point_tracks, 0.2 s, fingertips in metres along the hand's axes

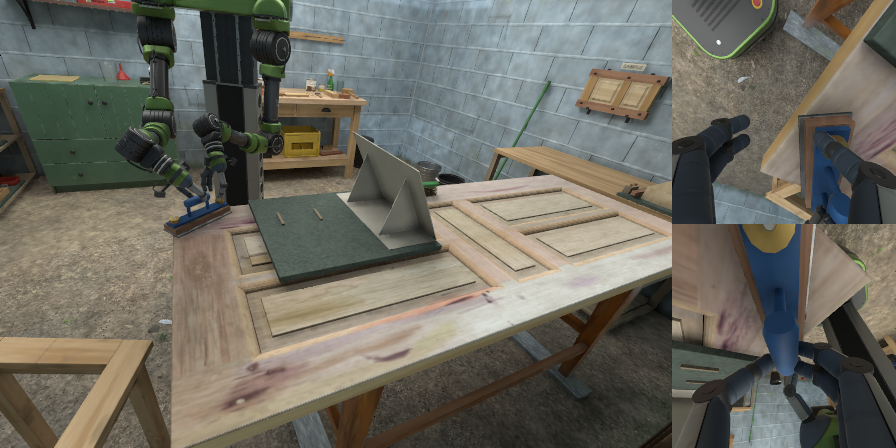R -450 -89 1021, 22 47 85, -85 -34 41, 19, tips 0 -17 143, 12 20 146, -12 17 144. L -451 -118 1143, -21 90 38, 74 40 -54, 68, tips 0 41 145, 12 -45 146, -12 -45 146. Base. Camera 1373, 10 -86 -51
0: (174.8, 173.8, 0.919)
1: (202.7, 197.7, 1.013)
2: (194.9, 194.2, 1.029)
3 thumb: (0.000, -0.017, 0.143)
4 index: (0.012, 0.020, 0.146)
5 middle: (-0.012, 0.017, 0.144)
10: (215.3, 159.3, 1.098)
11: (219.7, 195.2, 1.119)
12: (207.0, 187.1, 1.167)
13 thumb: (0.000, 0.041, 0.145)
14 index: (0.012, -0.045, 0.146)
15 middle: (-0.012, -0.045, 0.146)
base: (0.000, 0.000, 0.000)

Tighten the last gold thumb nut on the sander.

0: (175.3, 177.1, 0.926)
1: (201.4, 199.9, 1.024)
2: (196.5, 197.7, 1.033)
3 thumb: (0.000, 0.009, 0.130)
4 index: (0.012, -0.004, 0.136)
5 middle: (-0.012, -0.002, 0.137)
10: (219.8, 161.0, 1.089)
11: (224.7, 197.4, 1.110)
12: (210.8, 188.6, 1.160)
13 thumb: (0.000, 0.046, 0.145)
15 middle: (-0.012, -0.045, 0.147)
